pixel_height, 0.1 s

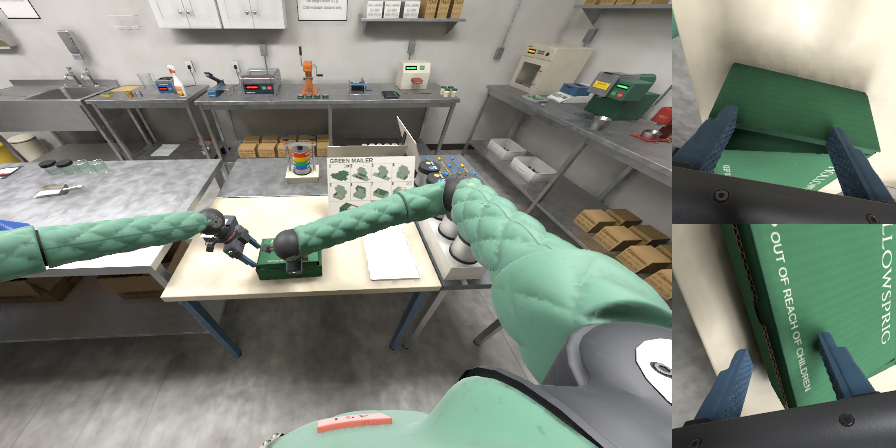R -137 675 495, -3 92 38, -8 -38 92, 59. L -309 686 540, 48 88 4, -8 0 100, 80. Base. Camera 769, 0 69 72, 100 0 0

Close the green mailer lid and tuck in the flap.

R297263089475501498499 L255255076500500501501 B500500500
